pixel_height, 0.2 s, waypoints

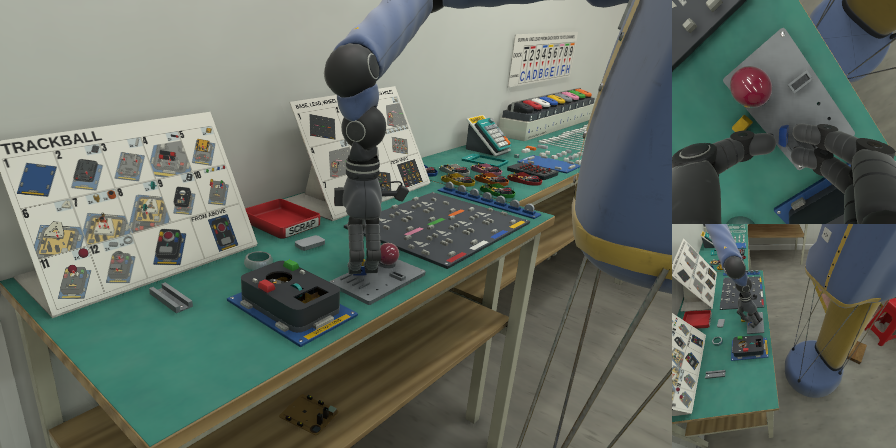R 57 462 926, 2 100 0, 8 0 -100, 18, tips 0 -21 158, 15 19 160, -15 20 160. Camera 483, 1 38 92, 100 -3 0

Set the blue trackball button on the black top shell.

R359268012500500500501i500500500m500500500
